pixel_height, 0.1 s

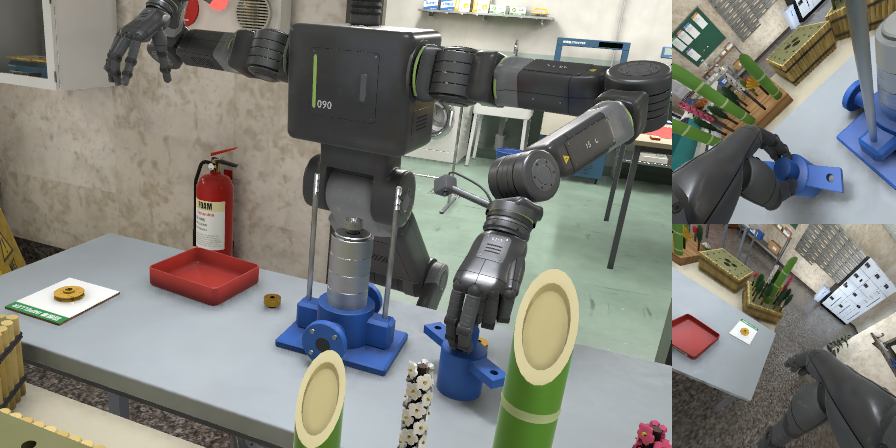R -375 132 1249, 0 100 0, -50 0 -86, 96, tips 15 -12 123, 21 106 124, 4 106 125, -13 107 122, -28 104 102. L 199 371 702, 0 100 0, 50 0 86, 23, tips 15 -28 124, 24 -66 125, 6 -66 125, -11 -43 56, -22 -42 51. Base. Camera 455, 2 31 95, 100 -7 0

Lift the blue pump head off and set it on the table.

R145077324500500500500 L465336081500500500485t504469488i497517494m500516494r500500500l500500500 B500500500
